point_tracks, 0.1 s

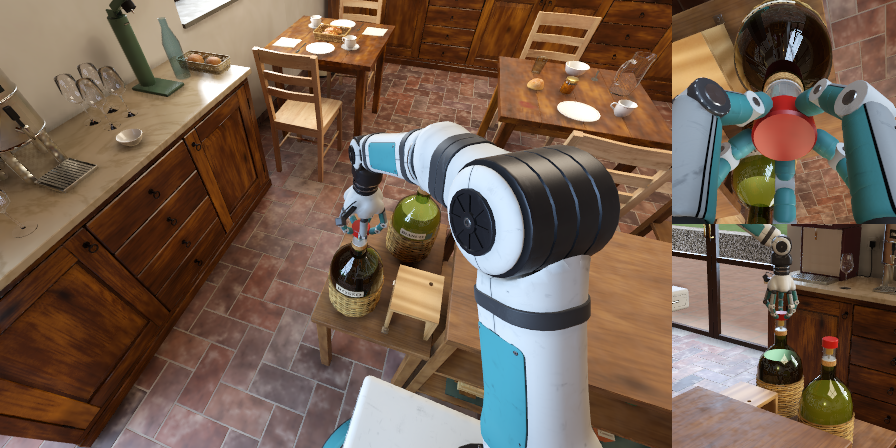R 68 9 827, 0 63 77, 1 -77 63, 42, tips 0 -28 145, 27 -9 146, 17 25 146, -17 25 145, -28 -9 145. Camera 1040, 0 -64 -77
0: (363.3, 195.4, 0.734)
1: (360.4, 235.5, 0.807)
2: (359.4, 217.6, 0.847)
3: (0.000, -0.028, 0.145)
4: (0.027, -0.009, 0.146)
5: (0.017, 0.025, 0.146)
6: (-0.017, 0.025, 0.145)
7: (-0.028, -0.009, 0.145)

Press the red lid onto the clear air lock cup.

0: (363.2, 196.3, 0.736)
1: (360.4, 236.4, 0.809)
2: (359.4, 218.5, 0.849)
3: (0.000, -0.029, 0.145)
4: (0.028, -0.009, 0.146)
5: (0.017, 0.026, 0.146)
6: (-0.017, 0.026, 0.145)
7: (-0.027, -0.009, 0.145)
